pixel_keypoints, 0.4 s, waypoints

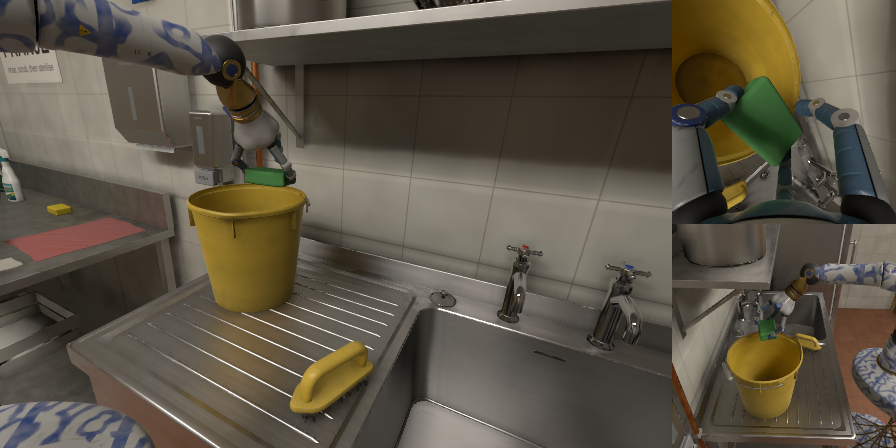R -141 -132 715, 16 50 85, 95 -30 -1, 77, tips 0 -57 147, 20 12 147, -50 31 147. Camera 1356, 3 -94 -33

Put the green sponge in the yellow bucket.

R395346554397418531430403545t500503500i500500500m503497500
